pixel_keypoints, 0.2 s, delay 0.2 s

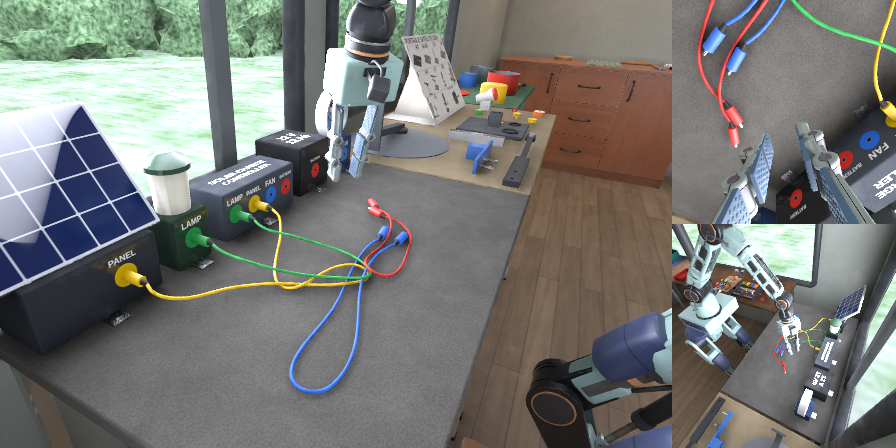R 17 -97 698, -14 77 63, -89 18 -42, 28. Base. Camera 338, 3 -89 -46

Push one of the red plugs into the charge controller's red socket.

R554311575556404565530407578
